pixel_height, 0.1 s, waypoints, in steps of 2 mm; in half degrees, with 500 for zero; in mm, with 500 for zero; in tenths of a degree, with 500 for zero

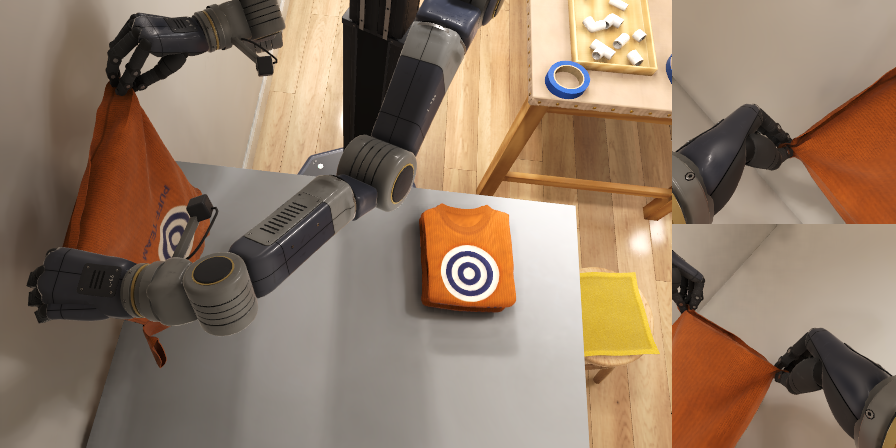R -318 590 469, -74 47 -48, -40 -88 -25, 0, tips 13 37 125, 21 51 126, 2 52 126, -12 48 122, -28 49 109. L -347 590 171, -66 75 7, 74 66 -7, 0, tips 14 -38 124, 21 -49 125, 5 -49 125, -13 -47 121, -28 -49 109. Base. Camera 1890, -1 92 39, 100 1 0

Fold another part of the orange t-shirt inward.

R124084650500499500501t508547472i496473486m503485492r500499500l500500500 L062281650500500500500t508456473i496526486m500512493r500500500l500500500 B503498483
